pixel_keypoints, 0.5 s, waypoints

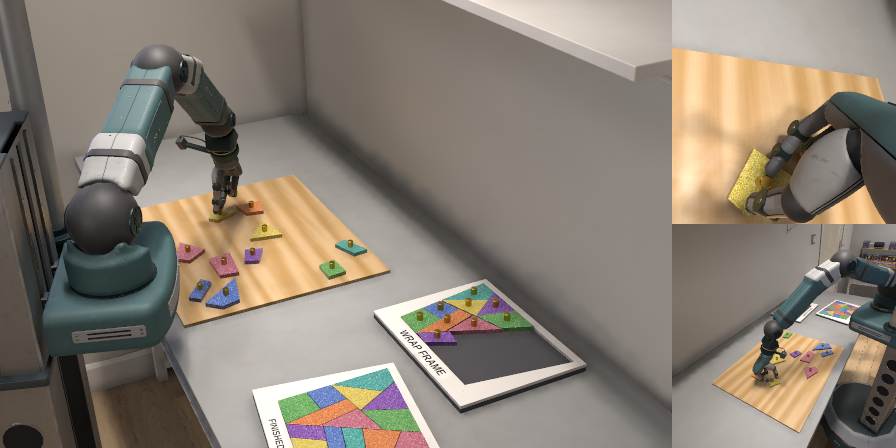R -261 -42 2167, -11 98 18, 30 -14 94, 13, tips 19 14 125, 21 43 118, 5 40 64. Base. Camera 985, -4 -89 -46

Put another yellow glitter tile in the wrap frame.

R392399501386476503391474499t500508500i499498499m500500500 B500500500
